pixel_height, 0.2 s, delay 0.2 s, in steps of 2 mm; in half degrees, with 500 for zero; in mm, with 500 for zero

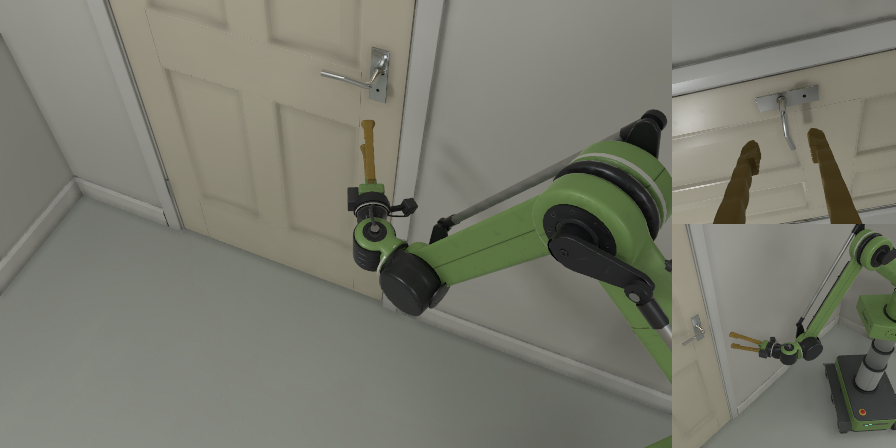R 61 986 906, -2 0 100, 0 100 0, 56. Camera 2007, 0 82 58, 100 0 0

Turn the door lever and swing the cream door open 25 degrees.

R350108510500499500500
